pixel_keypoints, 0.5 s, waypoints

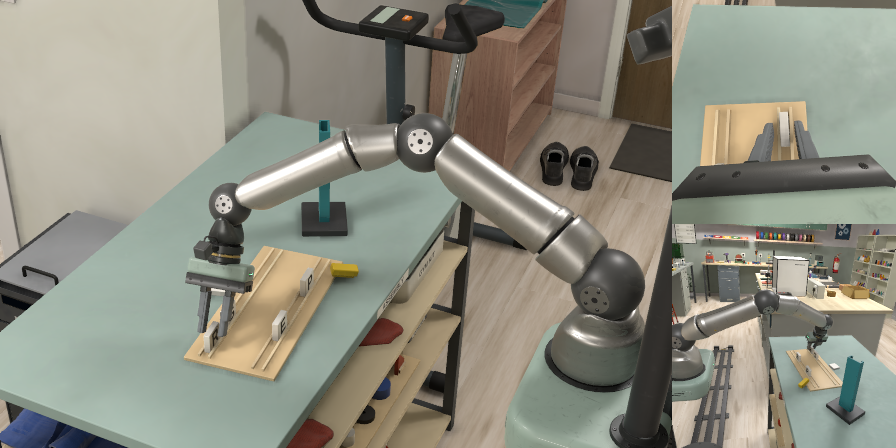R -220 185 1831, -15 99 6, -96 -16 23, 28. Base. Camera 1192, 1 -84 -54

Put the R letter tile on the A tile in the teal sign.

R386554500383654501369651499 B500500500
